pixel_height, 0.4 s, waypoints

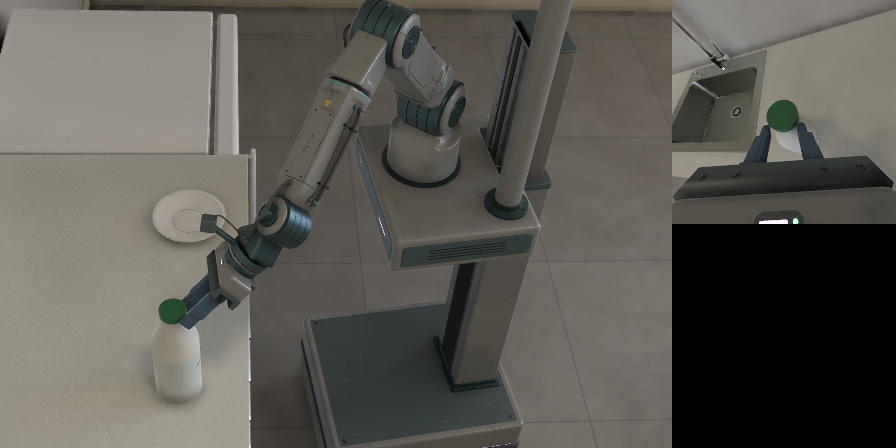R -163 1338 1075, -67 69 -29, -16 25 96, 37. Camera 1545, 4 72 69, 100 -6 0

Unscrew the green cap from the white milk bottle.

R188312207500500500495
